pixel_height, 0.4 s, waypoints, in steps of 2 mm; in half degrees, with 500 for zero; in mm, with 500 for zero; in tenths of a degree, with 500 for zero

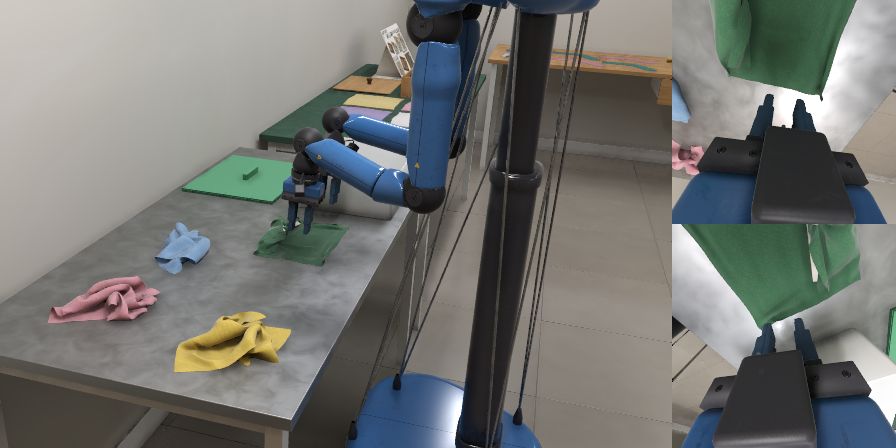R 4 715 1920, -7 100 2, -84 -7 53, 30. L -65 715 1699, -8 100 3, 96 8 -28, 30. Base. Camera 1612, 2 38 92, 100 -4 0

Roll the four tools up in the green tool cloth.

R320196448496555499500 L290225448498500498500 B500500500
